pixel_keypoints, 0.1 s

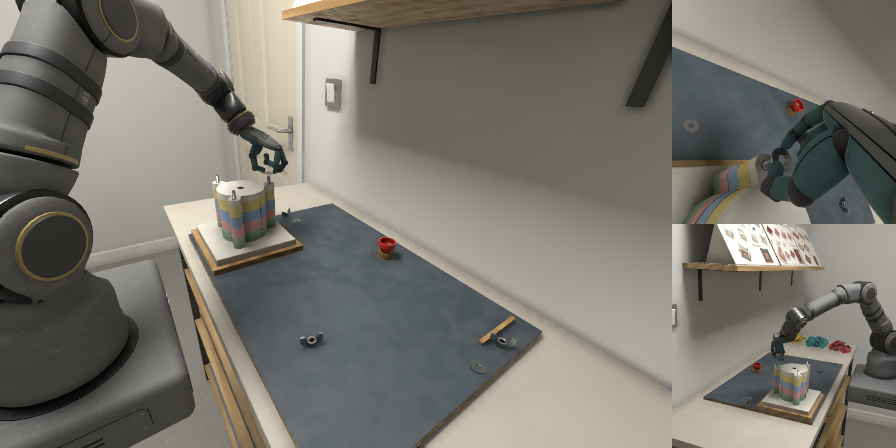R -163 -122 735, -5 89 44, 100 8 -5, 10, tips 14 23 91, 15 53 92, 6 37 53. Base. Camera 409, 5 -89 -45

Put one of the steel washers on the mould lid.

R429350499429425503437426503t500506498i501494497m500500500 B500500500
